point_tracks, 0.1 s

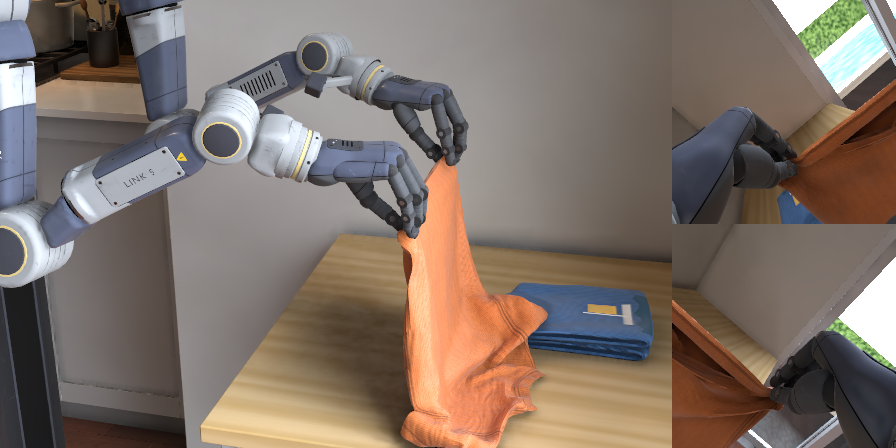R 85 -3 1148, 52 80 31, 85 -48 -20, 0, tips 16 38 126, 23 50 126, 4 48 125, -13 47 122, -27 49 109. L 153 -94 1381, 45 89 7, -74 33 59, 0, tips 16 -39 126, 22 -53 127, 5 -53 126, -13 -47 122, -28 -49 109. Base. Camera 707, -1 -93 -36
0: (354.5, 134.8, 1.112)
1: (400.7, 224.6, 1.150)
2: (415.7, 216.2, 1.146)
3: (0.016, 0.038, 0.126)
4: (0.023, 0.050, 0.126)
5: (0.004, 0.048, 0.125)
6: (-0.013, 0.047, 0.122)
7: (-0.027, 0.049, 0.109)
10: (407.2, 77.7, 1.373)
11: (439.7, 158.2, 1.387)
12: (451.3, 152.9, 1.375)
13: (0.016, -0.039, 0.126)
14: (0.022, -0.053, 0.127)
15: (0.005, -0.053, 0.126)
16: (-0.013, -0.047, 0.122)
17: (-0.028, -0.049, 0.109)
base: (0.000, 0.000, 0.000)

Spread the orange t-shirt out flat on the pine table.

0: (333.6, 153.7, 1.128)
1: (375.7, 243.4, 1.167)
2: (390.8, 235.8, 1.164)
3: (0.019, 0.073, 0.109)
4: (0.018, 0.031, 0.117)
5: (0.005, 0.041, 0.121)
10: (388.8, 94.3, 1.388)
11: (418.7, 174.7, 1.404)
12: (430.1, 170.0, 1.392)
13: (0.019, -0.074, 0.109)
14: (0.019, -0.032, 0.117)
15: (0.005, -0.044, 0.121)
16: (-0.013, -0.046, 0.122)
